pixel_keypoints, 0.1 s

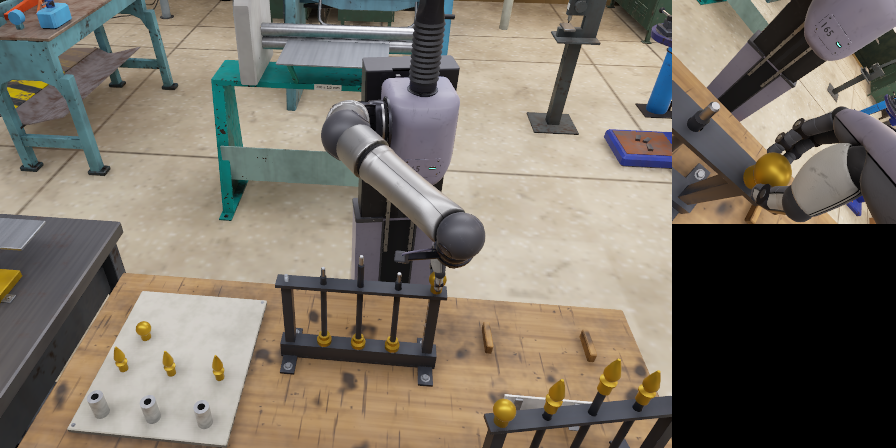R 185 98 977, 0 79 61, 14 -60 78, 24, tips 12 19 104, 20 55 105, 5 56 105, -9 36 47. Base. Camera 906, 0 -79 -61

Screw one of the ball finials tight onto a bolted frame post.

R609501499596584510606572491t503518496i499492498m500492497r500500500
